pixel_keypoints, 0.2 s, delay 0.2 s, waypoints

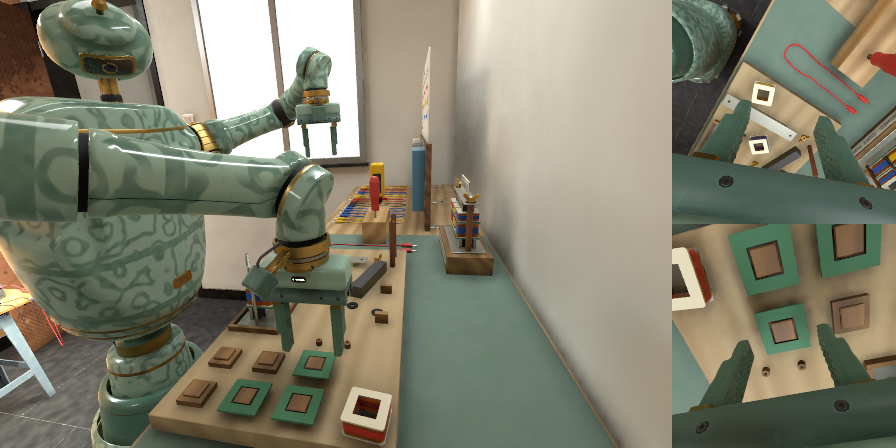R -32 160 436, 7 95 30, -97 0 23, 61. L -40 -194 868, 7 96 29, 99 -11 12, 60. Base. Camera 348, -7 -95 -29

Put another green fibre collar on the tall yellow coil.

R470581521508703516449694520 L480321501499389501470393501 B500500500
